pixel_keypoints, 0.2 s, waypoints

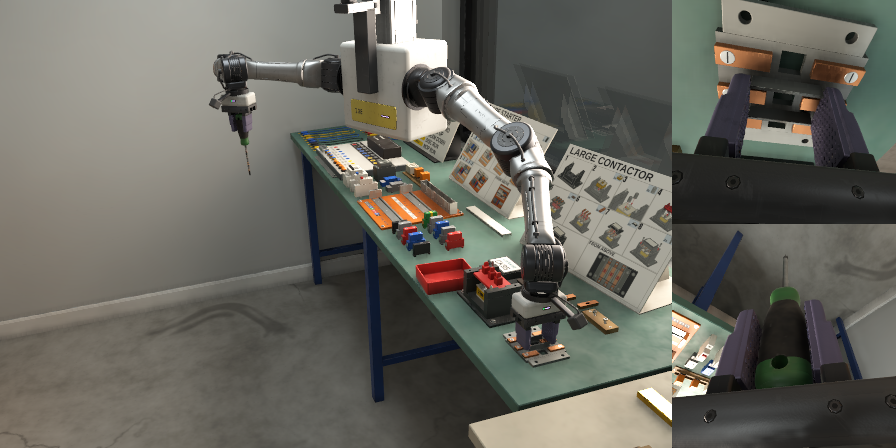R -292 -301 1846, 7 91 40, -92 -10 37, 31. L 413 235 1232, 7 91 40, -96 17 -22, 48. Base. Camera 763, -7 -91 -40

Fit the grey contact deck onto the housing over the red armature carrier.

R400296500409354503402353497 L701592500685672501710663499
